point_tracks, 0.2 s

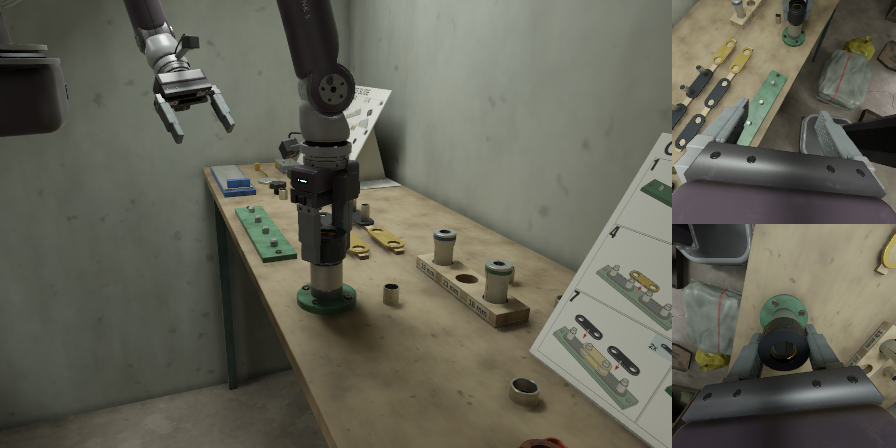R -14 33 713, 0 95 33, 63 -25 73, 57. L -250 -180 930, 49 85 -21, -77 30 -57, 94. Base. Camera 347, 0 -95 -32
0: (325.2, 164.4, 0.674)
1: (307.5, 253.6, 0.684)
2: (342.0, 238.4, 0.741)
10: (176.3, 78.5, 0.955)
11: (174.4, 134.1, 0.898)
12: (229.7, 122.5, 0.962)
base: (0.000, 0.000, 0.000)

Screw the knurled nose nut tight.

0: (325.5, 163.5, 0.675)
1: (307.7, 250.7, 0.691)
2: (342.4, 239.6, 0.735)
10: (176.1, 78.5, 0.955)
11: (174.2, 134.1, 0.897)
12: (229.5, 122.5, 0.962)
